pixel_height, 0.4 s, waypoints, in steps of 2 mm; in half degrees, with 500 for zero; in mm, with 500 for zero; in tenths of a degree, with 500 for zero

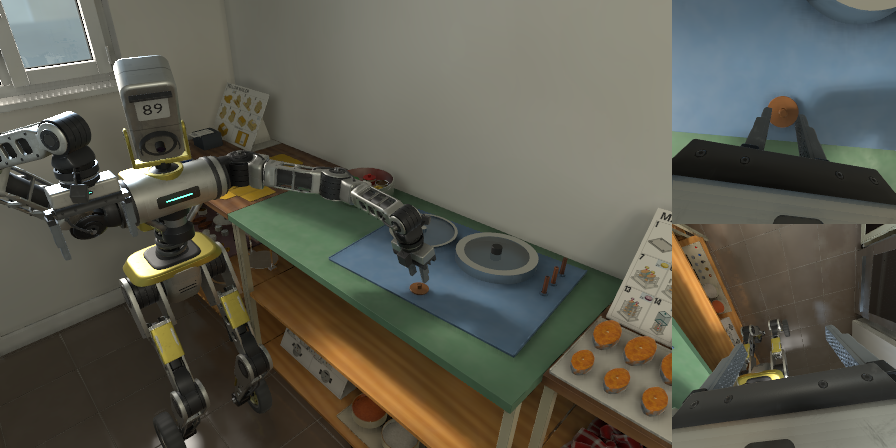R -459 439 744, 0 100 0, -77 0 -64, 110. L 202 756 1045, 24 95 20, 64 0 -77, 34. Base. Camera 1641, -2 49 87, 100 4 0

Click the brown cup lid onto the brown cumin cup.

R100240601 L418283427500500500500
